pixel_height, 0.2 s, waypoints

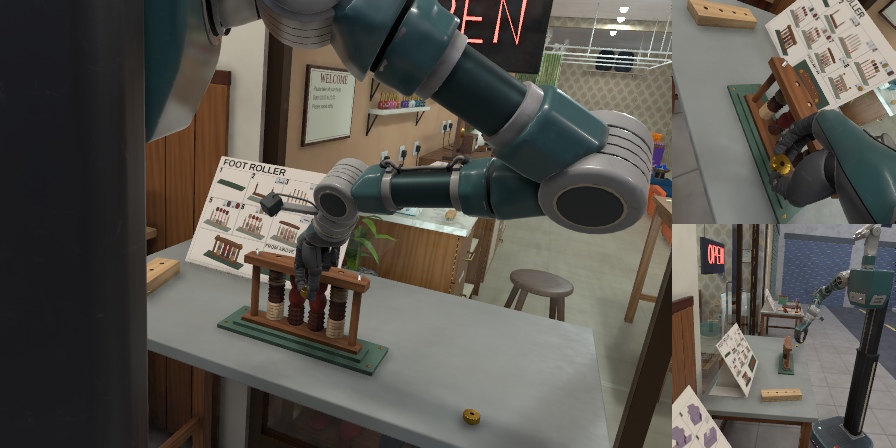R -14 351 788, 1 100 -2, -27 2 96, 18, tips 15 32 124, 23 65 125, 6 65 125, -10 43 56, -22 42 50. Base. Camera 504, 3 28 96, 100 -9 0

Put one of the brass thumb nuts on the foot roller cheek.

R287261185499487501485t501512497i499495499m501495498r500500500l500500500 B500500500
